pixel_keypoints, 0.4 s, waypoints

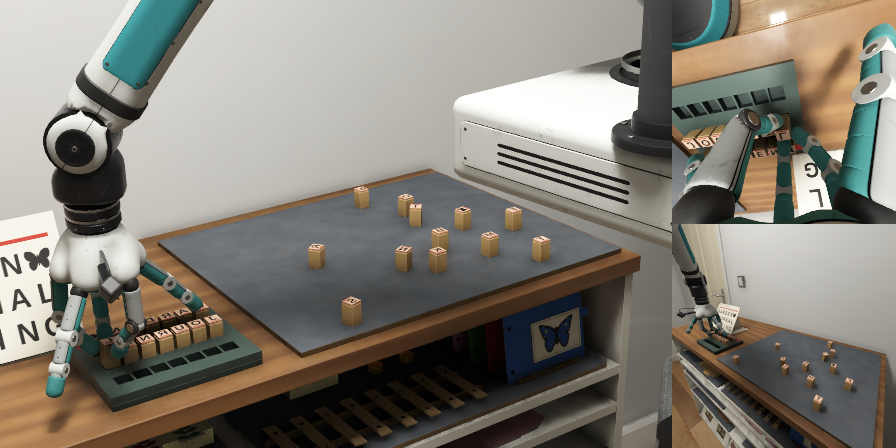R -261 136 1188, 1 91 42, -83 -23 51, 18, tips 0 -15 147, 110 -35 132, 10 13 146, -11 15 147, -110 -36 132. Base. Camera 1444, -4 -93 -36

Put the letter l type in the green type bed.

R263547502283692503263680501t500501500i500500500m499499501r500499500l499500499 B501500500
